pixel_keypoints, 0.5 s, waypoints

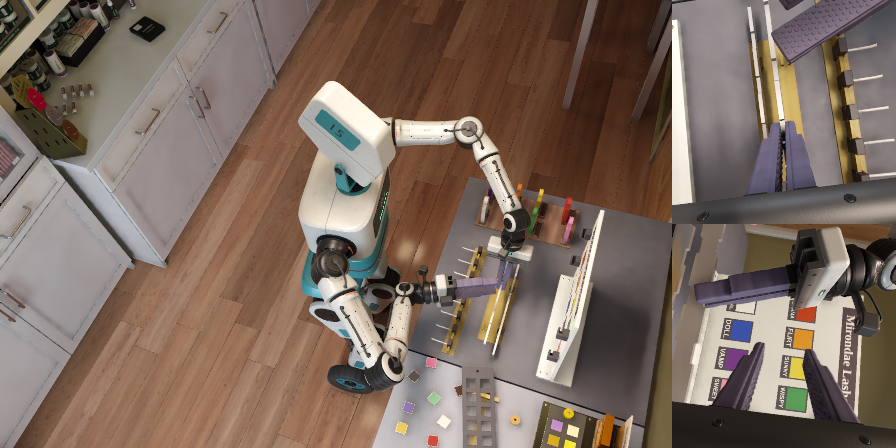R 464 183 1842, 99 -11 -8, -13 -54 -83, 48. L 522 191 1959, -1 78 63, -92 -25 30, 5. Base. Camera 1897, -13 -54 -83

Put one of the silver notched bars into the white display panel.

R614597500653598500655583500 L683525449673569450678571451 B500500500
